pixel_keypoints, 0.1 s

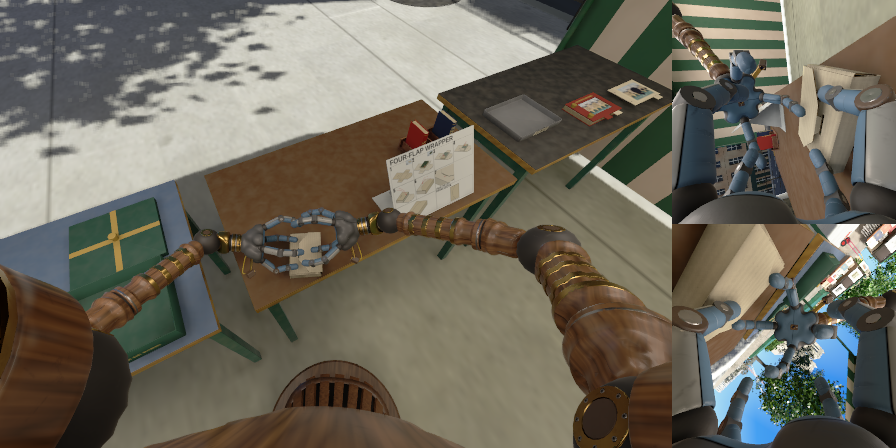R -99 47 937, -96 20 17, -25 -51 -82, 160, tips 0 -90 179, 90 0 179, 0 90 179, -90 0 179. L -139 74 966, 96 6 28, -12 98 18, 131, tips 0 75 179, 76 0 179, 0 -75 179, -76 0 179. Base. Camera 948, 0 -55 -84

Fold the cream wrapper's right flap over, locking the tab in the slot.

R504509502479537506460498497t500498500i500500500m500500500r500499500 L425530505457564505461498504t500508500i500500500m500500500r491504499 B500500500
